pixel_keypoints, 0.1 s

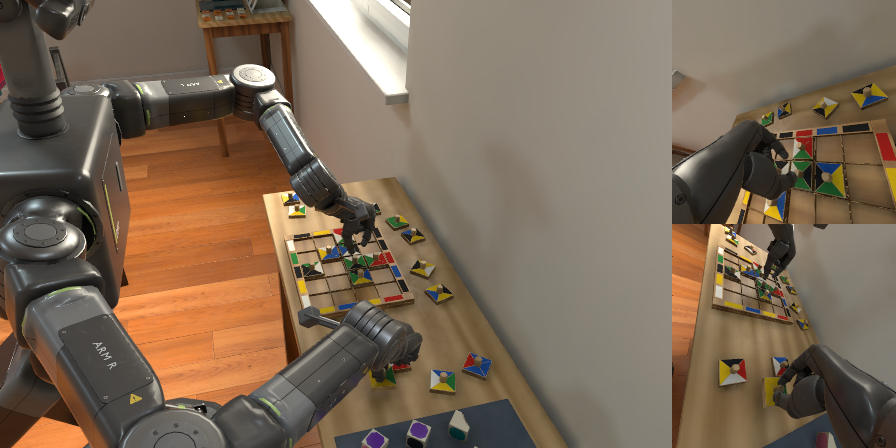R 77 241 906, 1 81 59, 41 -54 73, 1, tips 15 35 124, 16 58 126, 7 44 70, -10 40 62, -21 39 55. L 47 44 1167, 1 81 59, -71 42 -56, 11, tips 15 -28 125, 15 -65 126, 6 -44 67, -10 -41 61, -21 -39 55. Base. Camera 781, -1 -81 -58

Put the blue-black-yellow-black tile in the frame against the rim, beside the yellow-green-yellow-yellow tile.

R540598526537681526540672521t501509497i501491497m500500499r500500499l500501499 L532448507524524504536513508t500500500i500500499m500499504r500499502l501500502 B500500500
